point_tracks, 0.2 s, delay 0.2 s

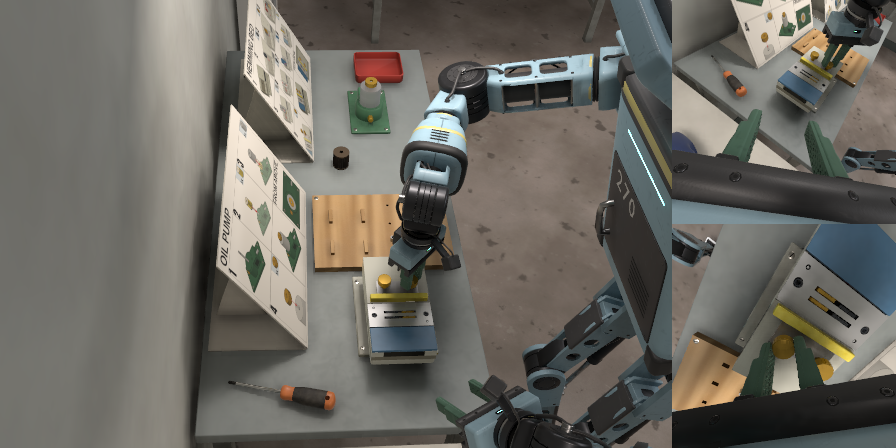R 144 103 1377, -4 66 75, -65 55 -52, 23. L 186 260 1080, -42 -16 89, 87 -36 35, 50. Base. Camera 1193, 3 -66 -75
0: (418.0, 236.0, 1.288)
1: (417.0, 270.2, 1.388)
2: (403.5, 283.6, 1.366)
10: (510.4, 428.8, 0.973)
11: (477.7, 385.7, 1.092)
12: (440.0, 406.5, 1.068)
base: (0.000, 0.000, 0.000)

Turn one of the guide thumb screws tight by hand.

0: (418.0, 236.1, 1.288)
1: (419.2, 268.5, 1.392)
2: (401.3, 285.5, 1.363)
10: (510.3, 428.9, 0.973)
11: (477.7, 385.8, 1.092)
12: (439.9, 406.6, 1.067)
